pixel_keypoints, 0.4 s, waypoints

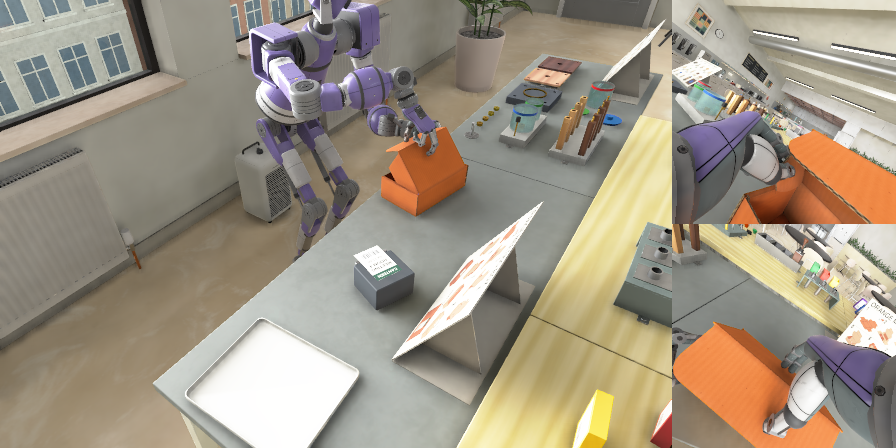R 267 -255 1502, -7 70 71, 75 50 -43, 76, tips 15 1 124, 24 92 125, 7 92 125, -10 40 66. L 367 -282 1611, 46 72 -52, -86 51 -5, 0, tips 17 -38 125, 24 -54 127, 6 -49 122, -10 -43 56. Base. Camera 925, -3 -78 -62

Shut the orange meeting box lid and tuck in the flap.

R592346505574386503595403504t499500501i500500500m500500500r500500500 L585347500602380501607376501t492477490i495519492m499503498r500500500 B500500500
